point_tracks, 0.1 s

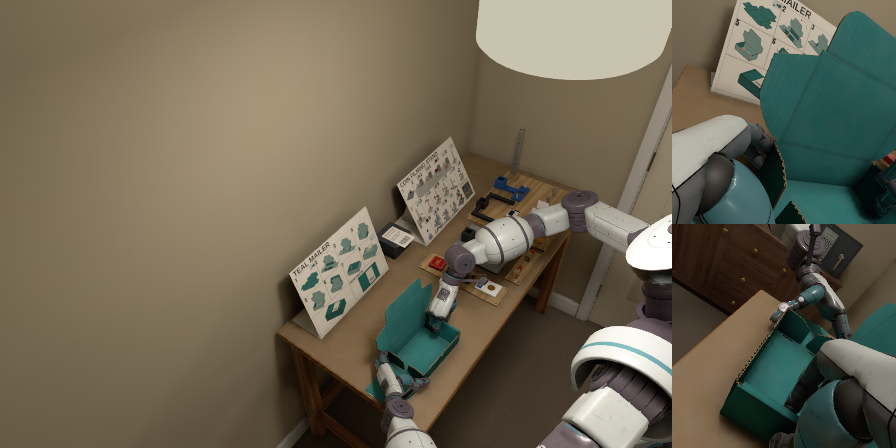R 369 354 1759, 8 74 66, -67 53 -52, 1, tips 22 47 152, 23 82 154, 9 54 86. L 233 473 1657, 62 -6 78, 73 42 -54, 119, tips 21 19 148, 29 -142 145, 6 -138 150. Base. Camera 1493, -8 -74 -66
0: (442.7, 302.3, 1.680)
1: (442.2, 322.4, 1.765)
2: (438.9, 326.1, 1.754)
3: (0.022, 0.047, 0.152)
4: (0.023, 0.082, 0.154)
5: (0.009, 0.054, 0.086)
10: (386.2, 377.1, 1.563)
11: (423.1, 378.7, 1.619)
12: (389.2, 354.6, 1.695)
13: (0.021, 0.019, 0.148)
14: (0.029, -0.142, 0.145)
15: (0.006, -0.138, 0.150)
base: (0.000, 0.000, 0.000)

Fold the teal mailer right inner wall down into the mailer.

0: (442.6, 302.5, 1.679)
1: (442.0, 322.6, 1.764)
2: (438.8, 326.3, 1.754)
3: (0.023, 0.061, 0.148)
4: (0.024, 0.071, 0.152)
5: (0.009, 0.055, 0.085)
10: (386.3, 377.0, 1.563)
11: (423.3, 378.6, 1.619)
12: (389.4, 354.5, 1.695)
13: (0.022, 0.008, 0.152)
14: (0.029, -0.139, 0.147)
15: (0.007, -0.131, 0.152)
